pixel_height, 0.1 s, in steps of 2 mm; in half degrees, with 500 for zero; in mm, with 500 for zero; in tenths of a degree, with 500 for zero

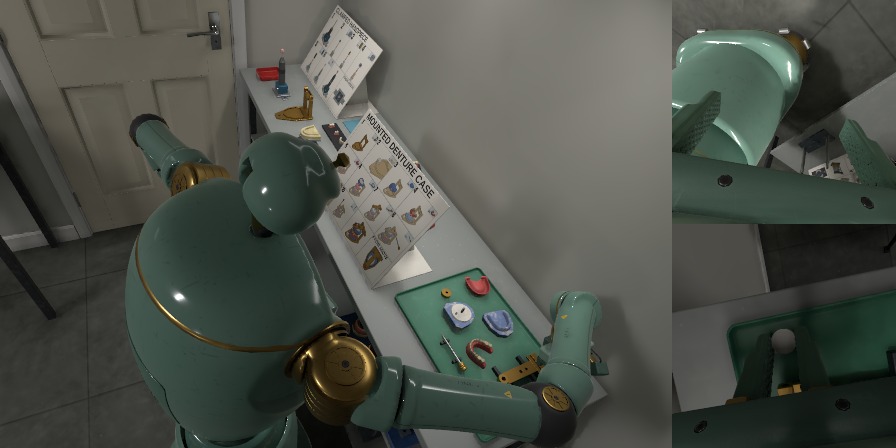R 597 860 366, 16 91 -37, -91 0 -41, 21. L -249 1094 734, 9 96 -26, 63 15 76, 110. Base. Camera 1744, 8 72 68, 99 -11 0

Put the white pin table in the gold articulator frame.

R566378463504495500479 L214284325
